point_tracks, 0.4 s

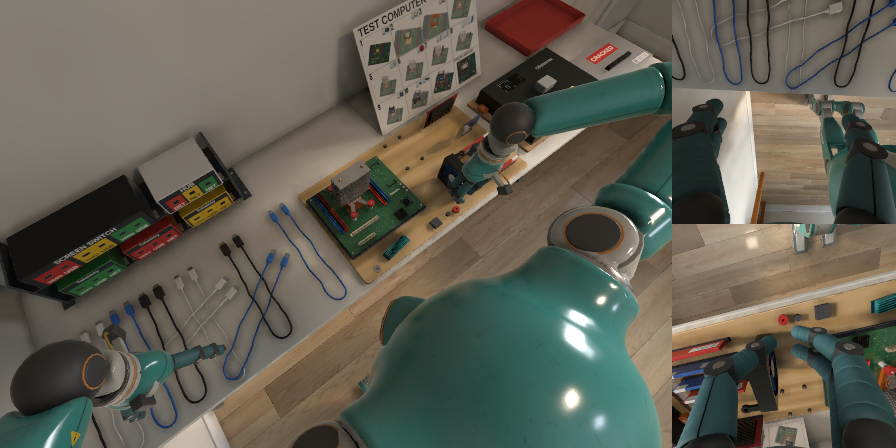R 316 -76 795, 0 44 90, -90 39 -19, 16, tips 0 -17 146, 12 16 147, -12 16 146. L -260 253 535, 5 43 90, 81 -54 21, 126, tips 0 75 145, 12 -74 147, -12 -74 147. Base. Camera 795, -5 -43 -90
0: (484.8, 161.6, 0.687)
1: (470.7, 189.0, 0.798)
2: (458.6, 194.4, 0.791)
3: (0.000, -0.017, 0.146)
4: (0.012, 0.016, 0.147)
5: (-0.012, 0.016, 0.146)
10: (131.5, 377.3, 0.427)
11: (216.1, 349.6, 0.550)
12: (134.5, 407.0, 0.519)
13: (0.000, 0.075, 0.145)
14: (0.012, -0.074, 0.147)
15: (-0.012, -0.074, 0.147)
base: (0.000, 0.000, 0.000)

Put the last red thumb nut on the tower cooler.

0: (482.8, 167.5, 0.700)
1: (469.2, 193.6, 0.811)
2: (457.3, 199.0, 0.804)
4: (0.012, 0.016, 0.146)
10: (131.4, 377.2, 0.427)
11: (216.0, 349.5, 0.550)
12: (134.4, 406.9, 0.520)
